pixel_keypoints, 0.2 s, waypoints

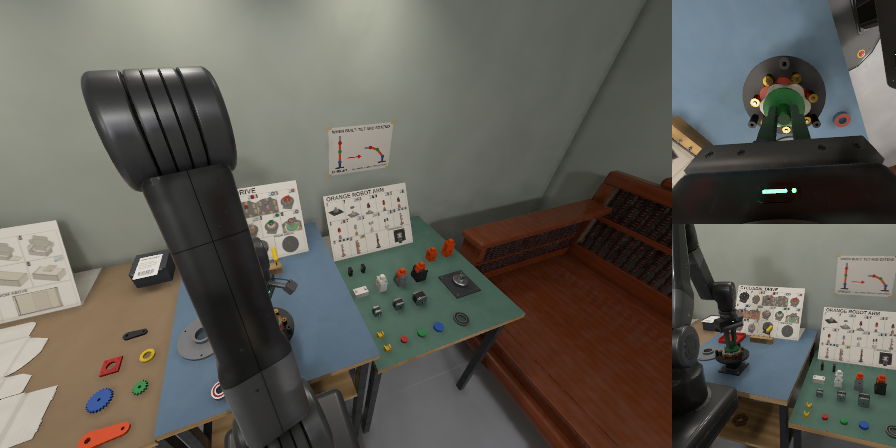R -190 256 705, 0 81 58, -10 58 -81, 19. Base. Camera 740, 0 -81 -58

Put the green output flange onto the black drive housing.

R422597503431636493428645514 B500500500
